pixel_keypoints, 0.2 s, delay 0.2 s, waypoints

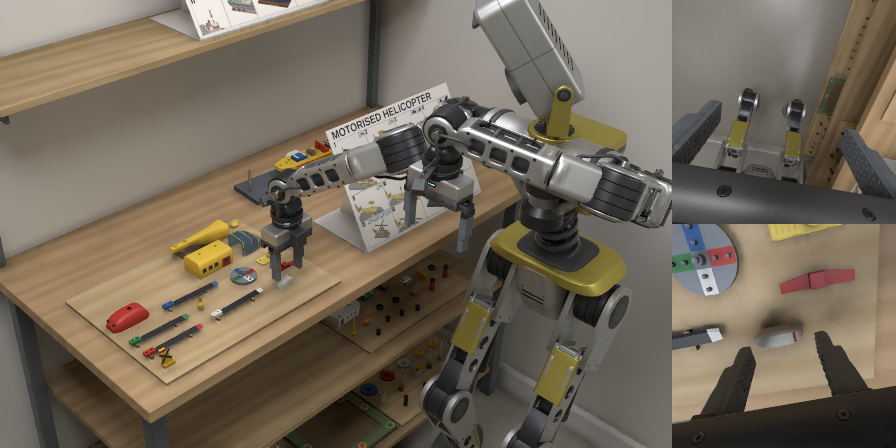R -107 98 1984, -2 84 54, 67 -39 63, 56. L 178 13 1618, -2 84 54, -71 -39 58, 110. Base. Camera 1200, 2 -84 -54

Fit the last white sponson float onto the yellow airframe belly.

R449501501436581499463557502 L603422500 B500500500
